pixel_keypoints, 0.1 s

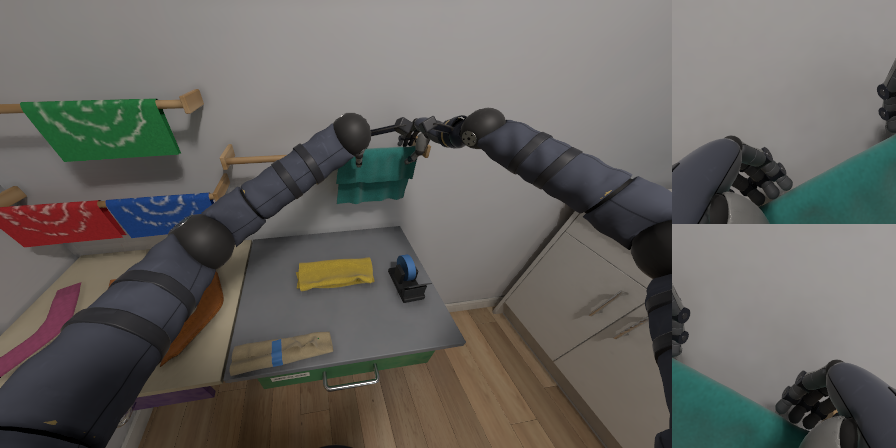R 197 -207 634, -29 37 88, -13 -93 35, 46, tips 15 16 125, 21 77 125, 4 77 125, -12 78 122, -27 80 109. L 58 -194 618, 15 33 93, 12 93 -35, 46, tips 15 -16 125, 21 -77 125, 4 -77 125, -13 -78 122, -28 -79 110. Base. Head 0 39. Camera 1408, 0 -78 -63

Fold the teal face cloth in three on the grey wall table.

R596341510570403511565379506t500501500i500499500m500499500r500500500l500499500 L515346509522411505517379510t500500500i500500500m500500500r500501500l500500500 B500500500
